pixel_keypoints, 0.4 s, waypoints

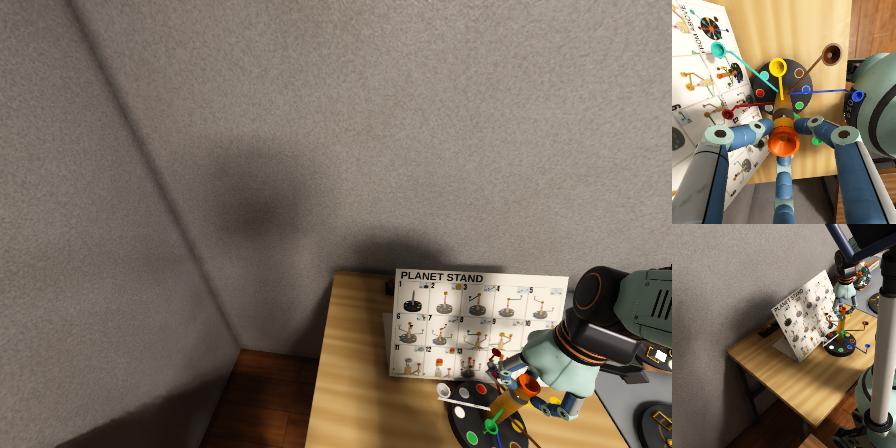R 348 296 444, -1 80 60, -72 41 -56, 28, tips 0 -22 146, 19 11 146, -19 11 145. Base. Camera 733, 0 -79 -61

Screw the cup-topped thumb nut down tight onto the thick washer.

R726696504691730496686752515t500514494i482490490m518490491 B500500500
